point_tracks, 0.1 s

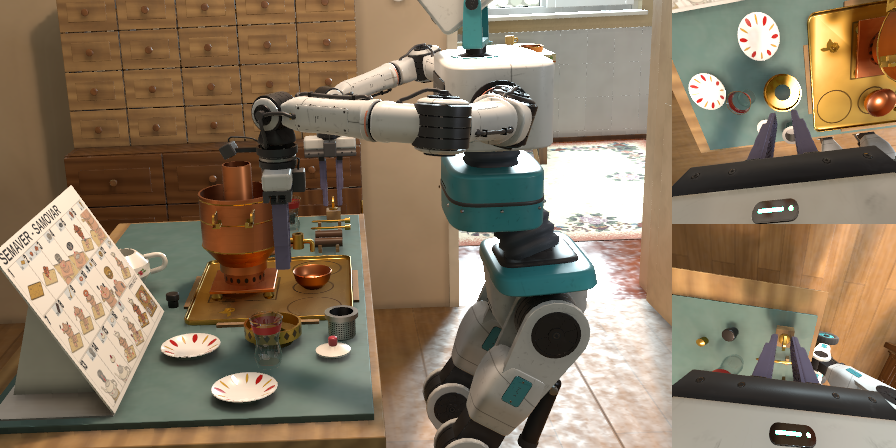R -8 -60 2389, 5 96 28, 100 -4 -2, 24. L -92 61 1630, 4 96 28, 0 -28 96, 27. Base. Camera 675, -4 -96 -28
0: (329.5, 153.3, 2.356)
1: (323.1, 199.8, 2.390)
2: (340.4, 199.0, 2.389)
10: (278.5, 191.2, 1.597)
11: (283.1, 253.7, 1.653)
12: (281.7, 262.3, 1.608)
base: (0.000, 0.000, 0.000)

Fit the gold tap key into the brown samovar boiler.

0: (329.7, 153.4, 2.356)
1: (327.9, 199.7, 2.390)
2: (335.7, 199.3, 2.389)
10: (278.5, 191.2, 1.596)
11: (283.1, 253.7, 1.653)
12: (281.7, 262.3, 1.608)
